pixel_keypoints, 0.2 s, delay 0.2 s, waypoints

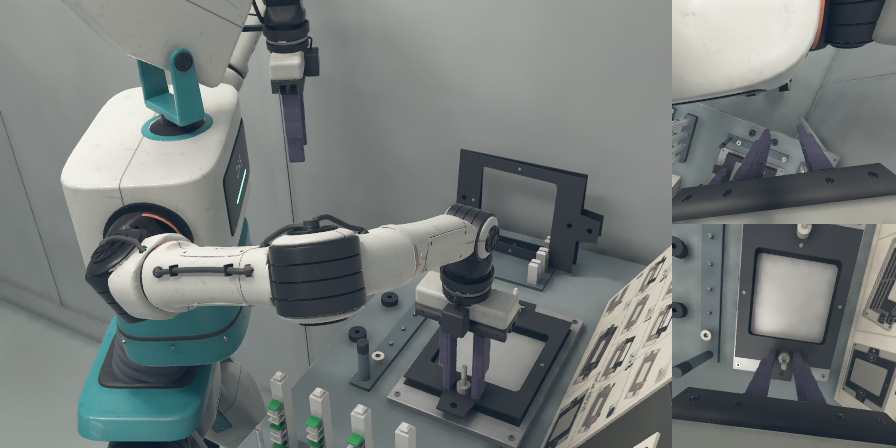R 183 227 1110, 7 84 53, 85 24 -48, 32. L -62 -126 1250, 6 84 54, 2 -54 84, 48. Base. Camera 828, -6 -84 -53

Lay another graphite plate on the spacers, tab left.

R628631496609720496642738496 L454278500462368500460397500 B500500500
